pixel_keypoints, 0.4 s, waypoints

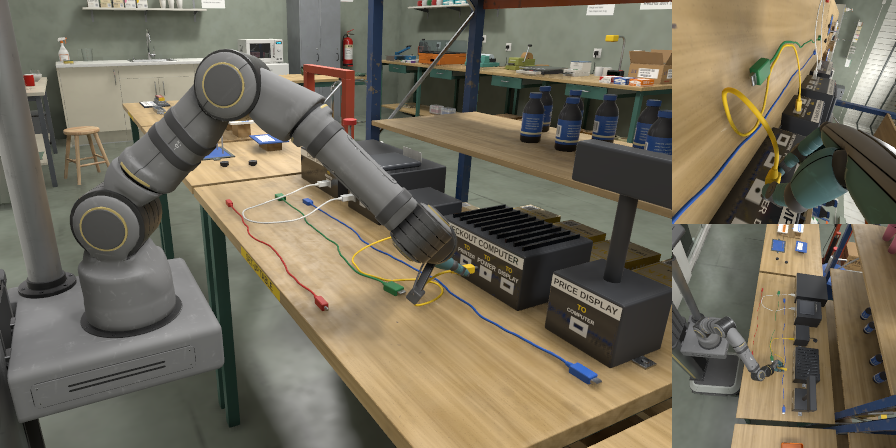R 205 73 881, 74 47 49, -36 -35 87, 4, tips 13 26 105, 14 47 106, 5 38 52. Base. Camera 444, 0 -94 -35

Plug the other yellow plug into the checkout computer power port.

R586534525631578539624572532t502510497i501491497 B500500500
